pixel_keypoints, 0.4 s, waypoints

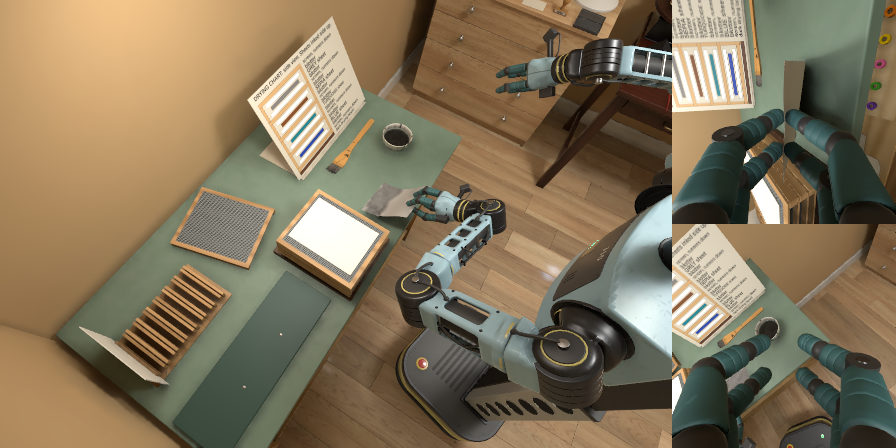R 430 -356 964, -46 -13 88, 88 -16 44, 24, tips 18 -20 131, 19 20 131, -19 19 131, -19 -20 132. L 226 -63 1087, -69 -21 69, 41 68 61, 0, tips 18 9 133, 19 -7 133, -19 -8 133, -19 8 133. Base. Camera 1853, 4 -45 -89

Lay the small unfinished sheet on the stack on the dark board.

R714272500662287498676288502t500500500i500500500m500500500r500500500 L607419408571425427568417429t500494498i500508497m500508497r500491497 B500500500
